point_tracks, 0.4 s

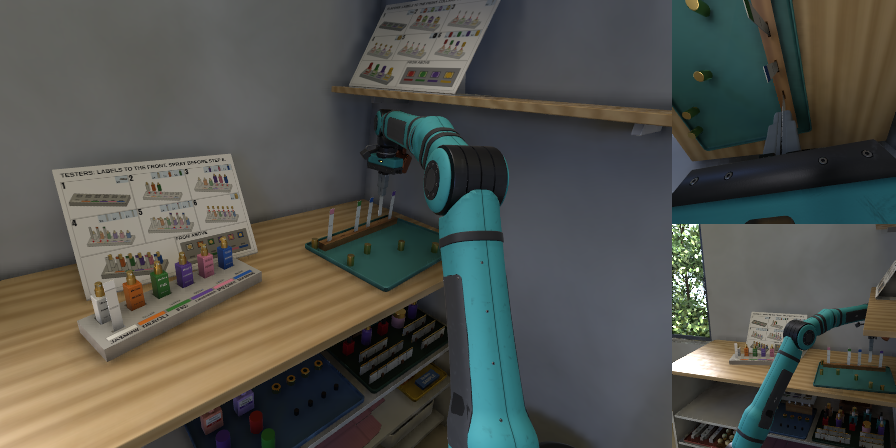R 156 -110 1188, -5 92 38, -69 -31 65, 0. Camera 488, 5 -92 -38
0: (384.9, 155.3, 1.142)
1: (383.4, 191.4, 1.182)
2: (378.8, 189.9, 1.195)

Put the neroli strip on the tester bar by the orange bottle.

0: (381.8, 152.8, 1.080)
1: (380.4, 190.9, 1.119)
2: (375.5, 189.4, 1.132)
